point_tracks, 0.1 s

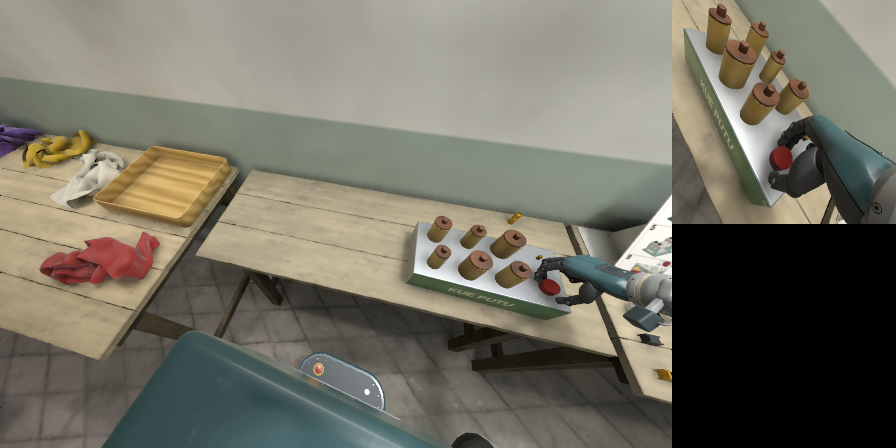R 508 149 526, 0 58 82, -27 -79 55, 41, tips 16 19 124, 24 75 126, 6 75 125, -10 40 66, -21 39 60. Base. Camera 620, 0 -57 -82
0: (600.6, 265.0, 0.428)
1: (561.9, 299.3, 0.509)
2: (540.9, 274.7, 0.543)
3: (0.016, 0.019, 0.124)
4: (0.024, 0.075, 0.126)
5: (0.006, 0.075, 0.125)
6: (-0.010, 0.040, 0.066)
7: (-0.021, 0.039, 0.060)
base: (0.000, 0.000, 0.000)

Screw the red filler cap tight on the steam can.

0: (600.3, 264.8, 0.428)
1: (561.7, 295.4, 0.515)
2: (539.9, 277.1, 0.540)
3: (0.015, 0.024, 0.124)
4: (0.024, 0.069, 0.126)
5: (0.006, 0.070, 0.125)
7: (-0.021, 0.039, 0.059)
